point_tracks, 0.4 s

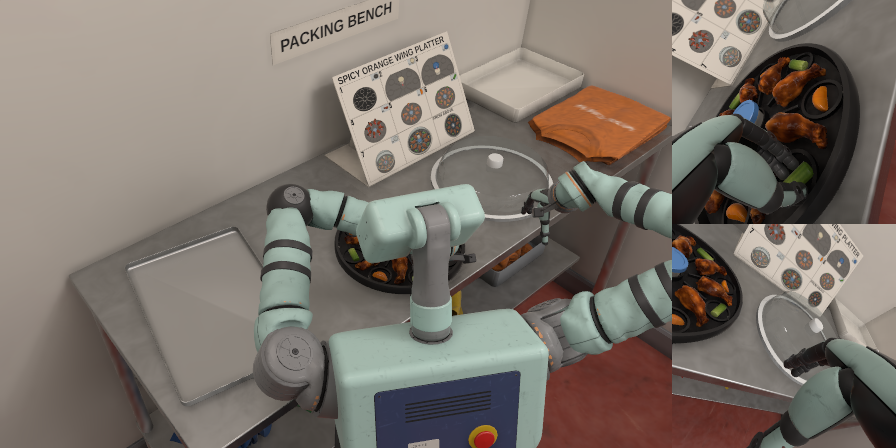R 426 2 1324, 1 75 66, -17 -65 74, 81, tips 13 -10 103, 18 89 104, 3 90 105. L 192 114 1385, 2 78 63, 16 62 -77, 13, tips 12 -26 105, 18 -51 105, 4 -51 105. Base. Camera 1024, -1 -75 -66
0: (546.4, 179.1, 1.245)
1: (544.2, 239.6, 1.287)
2: (525.0, 209.1, 1.362)
3: (0.013, -0.010, 0.103)
4: (0.018, 0.089, 0.104)
5: (0.003, 0.090, 0.105)
10: (424.7, 232.6, 1.310)
11: (423.0, 278.8, 1.373)
12: (419.0, 268.8, 1.398)
13: (0.012, -0.026, 0.105)
14: (0.018, -0.051, 0.105)
15: (0.004, -0.051, 0.105)
base: (0.000, 0.000, 0.000)

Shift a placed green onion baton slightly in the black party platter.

0: (546.2, 179.0, 1.246)
1: (544.1, 239.5, 1.288)
2: (524.9, 209.0, 1.362)
10: (424.5, 233.2, 1.312)
11: (421.9, 277.2, 1.380)
12: (419.5, 271.1, 1.396)
13: (0.013, -0.031, 0.104)
14: (0.018, -0.049, 0.104)
